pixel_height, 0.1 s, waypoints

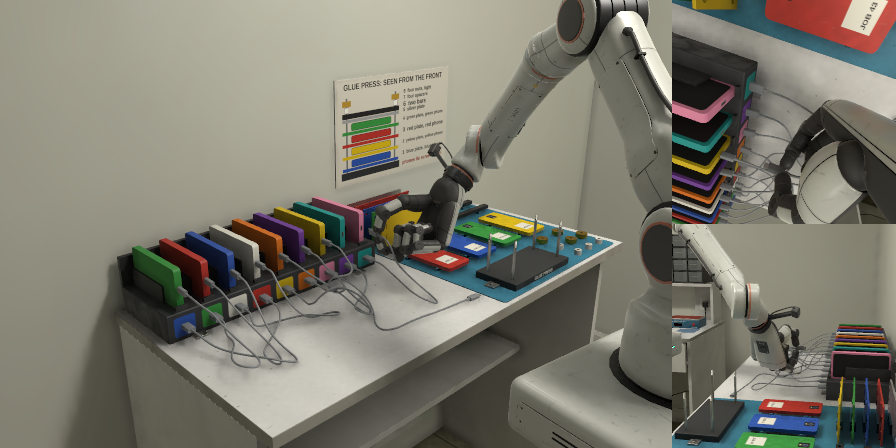R 69 451 1182, -92 11 -38, 11 99 2, 0, tips 24 52 155, 26 81 157, 9 63 92, -15 60 82, -31 58 74. Base. Camera 572, -1 34 94, 100 2 0

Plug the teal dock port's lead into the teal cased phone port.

R370235120502498499501t501504498i500497499m500500501r500499501l500500500 B500500500
